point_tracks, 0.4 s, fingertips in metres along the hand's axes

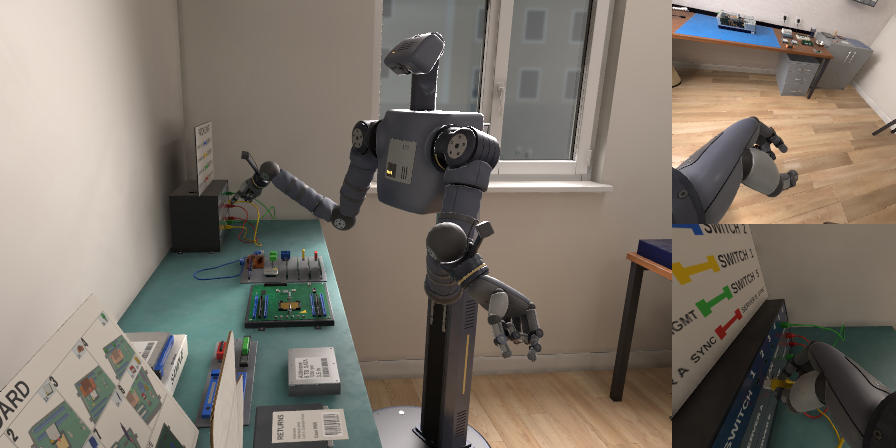R -390 -91 1962, -73 67 14, -2 -22 97, 0, tips 13 36 124, 16 58 125, 7 45 63, -10 43 56, -22 42 50. L 300 208 845, -3 85 -52, -97 -16 -20, 17, tips 15 -24 124, 15 -69 125, 6 -43 74, -9 -40 65, -22 -39 59. Base. Camera 577, 1 -97 -25
0: (254.7, 177.5, 1.946)
1: (232.1, 199.6, 1.953)
2: (233.0, 198.6, 1.972)
3 thumb: (0.013, 0.036, 0.124)
4 index: (0.016, 0.058, 0.125)
5 middle: (0.007, 0.045, 0.063)
6 ring: (-0.010, 0.043, 0.056)
7 little: (-0.022, 0.042, 0.050)
10: (507.3, 283.2, 0.908)
11: (507.8, 348.8, 0.842)
12: (527.9, 351.3, 0.849)
13 thumb: (0.015, -0.024, 0.124)
14 index: (0.015, -0.069, 0.125)
15 middle: (0.006, -0.043, 0.074)
16 ring: (-0.009, -0.040, 0.065)
17 little: (-0.022, -0.039, 0.059)
base: (0.000, 0.000, 0.000)

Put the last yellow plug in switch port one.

0: (253.9, 177.3, 1.946)
1: (230.9, 199.1, 1.952)
2: (232.2, 198.4, 1.973)
3 thumb: (0.019, 0.069, 0.108)
4 index: (0.022, 0.026, 0.108)
6 ring: (-0.010, 0.042, 0.056)
10: (507.2, 283.2, 0.908)
11: (507.8, 348.9, 0.841)
12: (527.9, 351.3, 0.849)
14 index: (0.015, -0.070, 0.126)
17 little: (-0.021, -0.039, 0.059)
